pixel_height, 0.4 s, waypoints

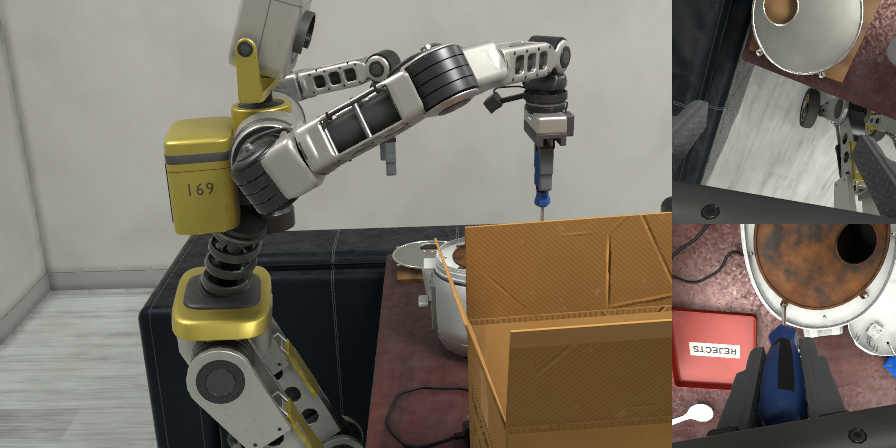R 313 492 1551, -3 100 0, -1 0 100, 24. L 74 576 2020, 0 100 0, 6 0 -100, 110. Base. Camera 817, -2 33 94, 100 7 0

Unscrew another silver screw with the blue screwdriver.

R542179325496606501476 L387161241
